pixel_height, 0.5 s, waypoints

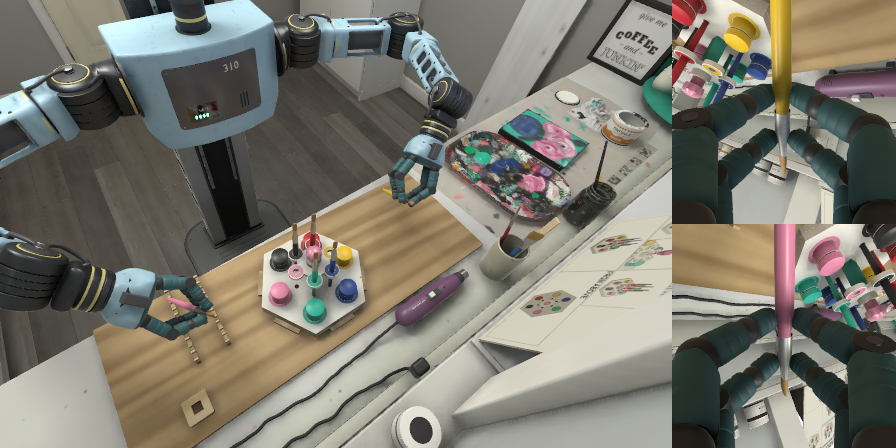R -190 549 209, 72 69 9, 20 -34 92, 6, tips 19 -11 131, 19 12 131, -19 11 131, -19 -11 131. L 191 549 475, -34 69 -64, 93 34 -13, 7, tips 19 10 131, 19 -13 131, -19 -12 131, -19 11 131. Base. Camera 720, 6 81 58, 100 -7 0

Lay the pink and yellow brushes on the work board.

R141371073512549570494t500506498i500491496m500492497r500509497 L432203074570451487493t500496498i500508497m500509497r500491496 B500500500
